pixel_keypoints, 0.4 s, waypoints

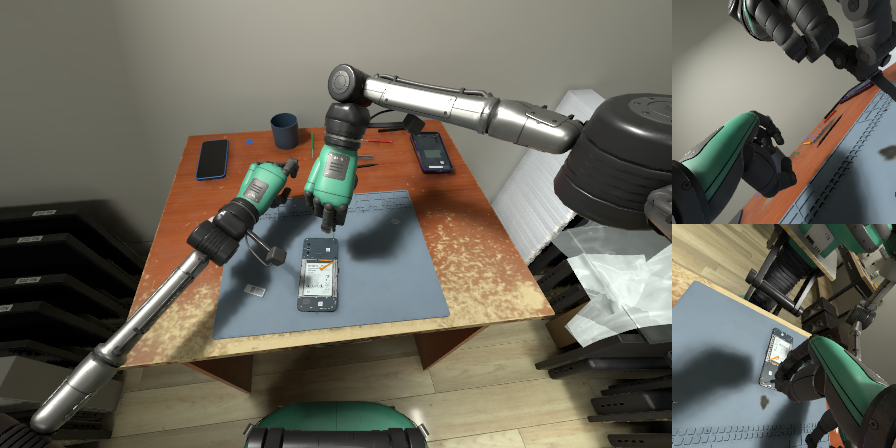R 2 -11 523, -7 54 84, -24 81 -54, 0, tips 13 38 125, 21 48 122, 4 54 123, -9 33 67, -19 34 62. L -97 -92 613, 26 -20 94, -38 88 29, 10, tips 17 -29 107, 18 -65 108, 6 -43 74, -10 -40 66, -21 -40 60. Base. Head 0 44. Camera 1258, 0 -60 -80

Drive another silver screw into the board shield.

R506425499501483502498498497t498508497i500499500m501495498r500500500l501500500 L428442500454444498457429502t500500500i500501500m500500500r500500499l500500500 B500500500 E500500
